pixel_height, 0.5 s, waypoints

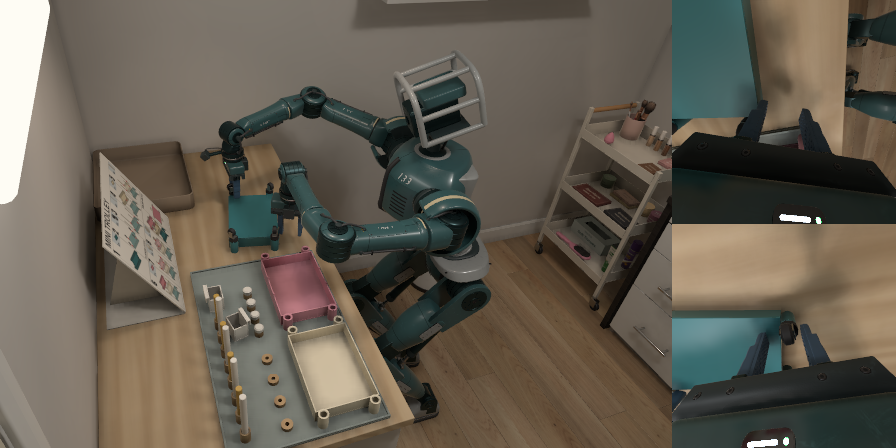R -267 990 1426, 0 100 0, -38 0 93, 45. L -72 997 1239, 0 100 1, 100 1 -10, 45. Base. Camera 1049, 4 61 79, 100 -7 0

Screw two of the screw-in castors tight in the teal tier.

R234189059501363500500 L290230051501370499500 B500500500
